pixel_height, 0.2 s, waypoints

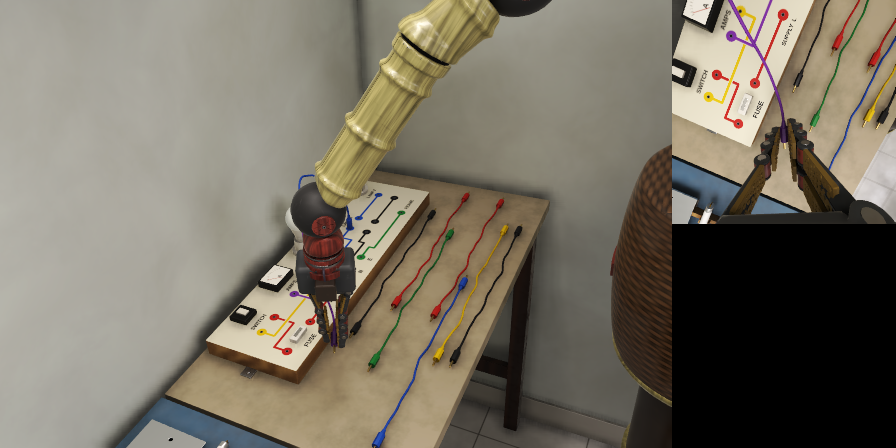R -76 789 856, -1 99 13, 100 1 -2, 12. Base. Camera 878, -5 55 83, 100 9 0

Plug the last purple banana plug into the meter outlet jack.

R340317103523478501488 B500500500
